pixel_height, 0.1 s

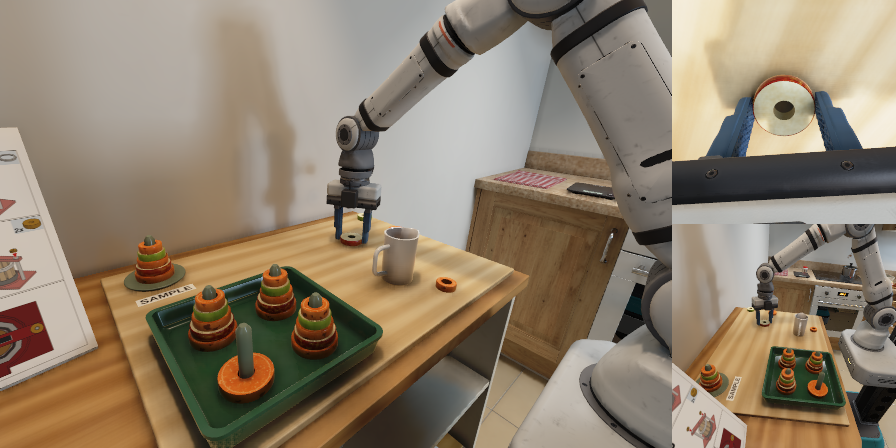R 47 274 674, 1 100 -1, 95 -1 -32, 52. Base. Camera 306, 1 34 94, 100 -4 0

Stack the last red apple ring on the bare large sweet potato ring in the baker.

R349224063500500500498 B500500500
